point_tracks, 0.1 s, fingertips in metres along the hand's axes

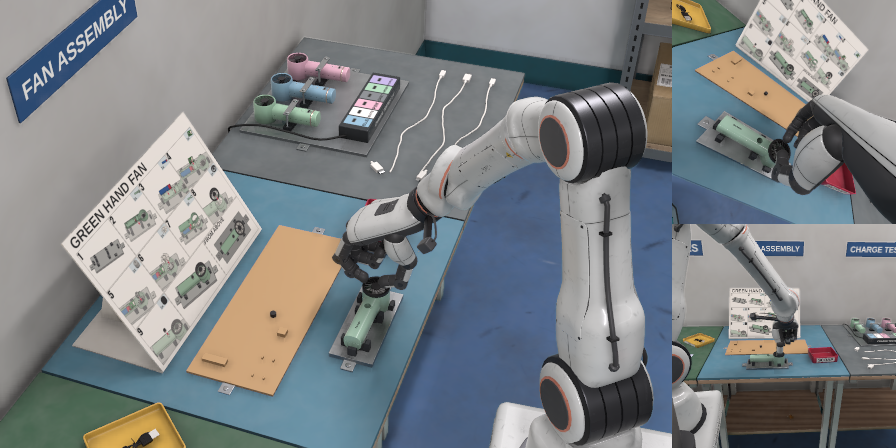R 69 106 1677, 3 76 65, -92 -23 31, 6, tips 24 48 154, 25 88 156, 9 62 105, -14 57 93, -30 55 84. Base. Camera 2018, -2 -77 -64
0: (374.0, 231.3, 1.600)
1: (380.8, 284.3, 1.674)
2: (367.2, 280.8, 1.681)
3 thumb: (0.024, 0.048, 0.154)
4 index: (0.025, 0.088, 0.156)
5 middle: (0.009, 0.062, 0.105)
6 ring: (-0.014, 0.057, 0.093)
7 little: (-0.030, 0.055, 0.084)
base: (0.000, 0.000, 0.000)

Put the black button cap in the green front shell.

0: (361.2, 229.7, 1.595)
1: (368.3, 282.8, 1.669)
2: (355.5, 279.4, 1.676)
4 index: (0.025, 0.086, 0.156)
6 ring: (-0.014, 0.057, 0.094)
7 little: (-0.029, 0.055, 0.085)
